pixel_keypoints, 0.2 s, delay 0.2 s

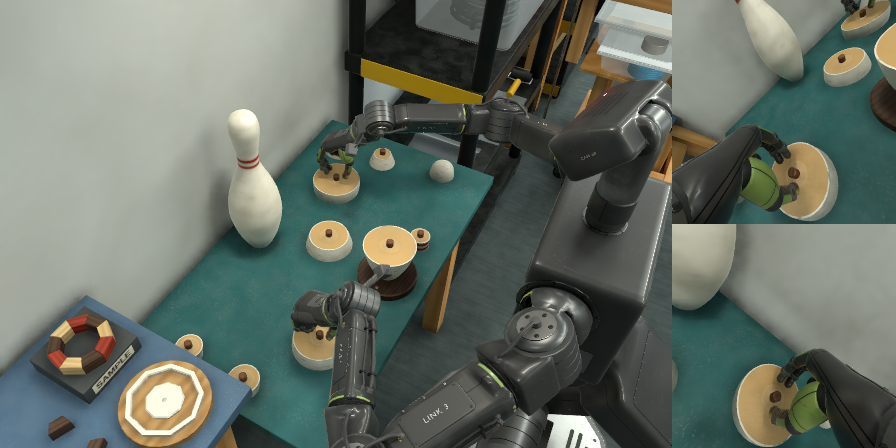R 1 -134 1569, 1 68 74, -88 -34 33, 33, tips 15 23 125, 24 71 125, 7 71 125, -10 41 66, -21 39 60. L -33 211 1249, 1 68 74, 77 46 -44, 34, tips 15 -22 125, 23 -72 125, 6 -71 125, -10 -40 66, -21 -39 60. Base. Camera 1128, -1 -68 -74

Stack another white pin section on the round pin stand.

R499366500508425501491416499t500504499i500500500m500499500r500500500l501500500 L481602503492664503474645501t500497500i500501500m500500500r500500500l499500499 B500500500
